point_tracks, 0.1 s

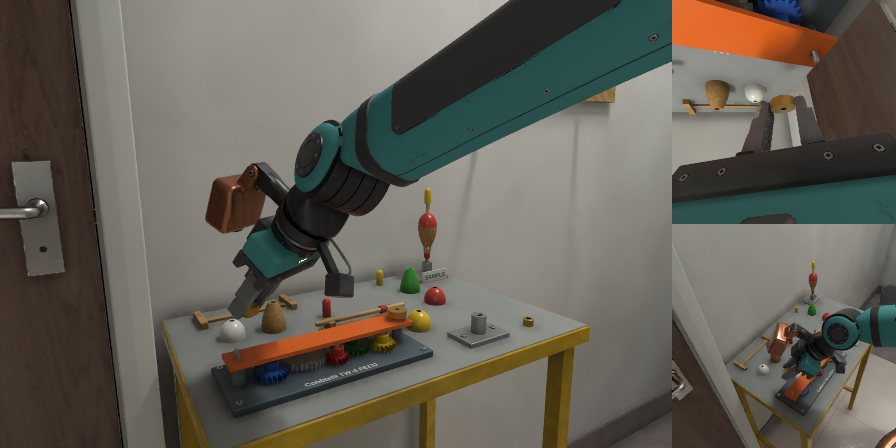R -113 101 557, -54 71 45, -49 17 -85, 27. Camera 289, -2 -98 -17
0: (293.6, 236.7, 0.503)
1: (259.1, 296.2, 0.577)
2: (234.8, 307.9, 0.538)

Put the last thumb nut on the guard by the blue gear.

0: (290.1, 248.7, 0.474)
1: (241.2, 316.5, 0.528)
2: (231.0, 322.9, 0.509)
